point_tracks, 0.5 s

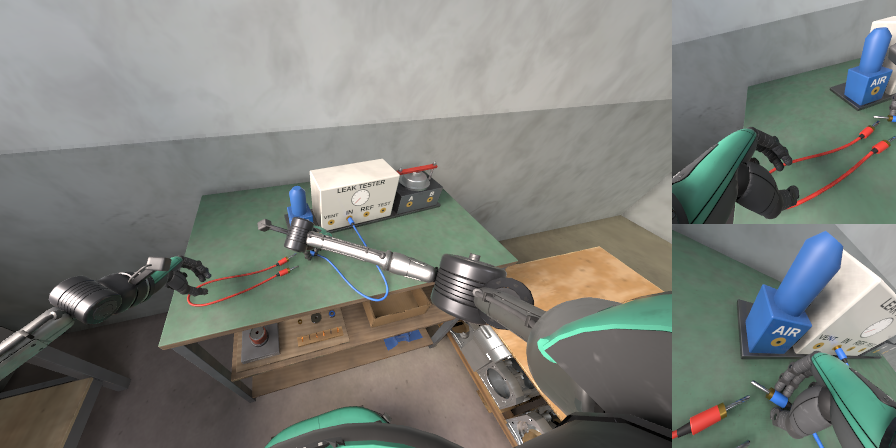R -76 89 701, -7 71 70, 31 -66 69, 19, tips 15 29 125, 24 64 126, 6 64 125, -10 40 66, -22 39 59. L -330 147 556, 38 55 74, 35 65 -67, 27, tips 15 -26 124, 24 -67 125, 6 -68 125, -10 -40 66, -21 -39 59. Base. Camera 1383, 1 -72 -69
0: (310.4, 224.5, 0.616)
1: (308.2, 256.1, 0.687)
2: (313.0, 246.8, 0.715)
3: (0.015, 0.029, 0.125)
4: (0.024, 0.064, 0.126)
5: (0.006, 0.064, 0.125)
6: (-0.010, 0.040, 0.066)
7: (-0.022, 0.039, 0.059)
10: (154.7, 261.8, 0.467)
11: (201.5, 290.5, 0.540)
12: (202.4, 274.8, 0.572)
13: (0.015, -0.026, 0.124)
14: (0.024, -0.067, 0.125)
15: (0.006, -0.068, 0.125)
16: (-0.010, -0.040, 0.066)
17: (-0.021, -0.039, 0.059)
base: (0.000, 0.000, 0.000)

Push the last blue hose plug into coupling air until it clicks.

0: (310.0, 224.7, 0.617)
1: (309.0, 253.9, 0.695)
2: (311.5, 249.2, 0.709)
3: (0.016, 0.047, 0.120)
4: (0.023, 0.055, 0.123)
5: (0.006, 0.054, 0.123)
6: (-0.010, 0.040, 0.063)
7: (-0.021, 0.039, 0.057)
10: (154.8, 261.6, 0.468)
11: (201.6, 290.2, 0.541)
12: (202.4, 274.6, 0.572)
